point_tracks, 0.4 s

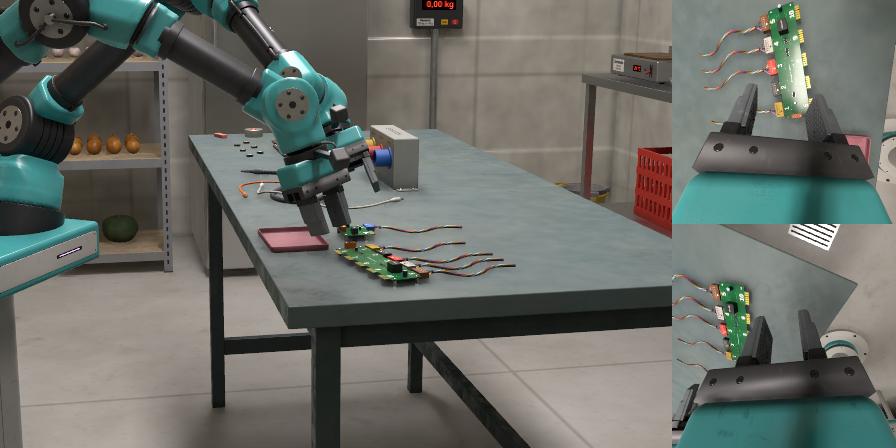R -11 -2 1715, 32 94 12, -73 32 -60, 35. L 32 -60 1923, 33 84 -42, -93 36 -2, 60. Camera 487, 1 -98 -22
0: (302.9, 147.4, 1.700)
1: (341.1, 216.1, 1.731)
2: (314.8, 227.6, 1.698)
10: (330.7, 131.6, 1.974)
11: (332.1, 196.4, 1.922)
12: (375.6, 179.7, 1.923)

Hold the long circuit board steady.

0: (318.3, 169.2, 1.721)
1: (353.3, 236.5, 1.759)
2: (343.8, 244.8, 1.707)
10: (341.3, 168.2, 1.949)
11: (347.6, 224.8, 1.870)
12: (390.2, 215.1, 1.900)
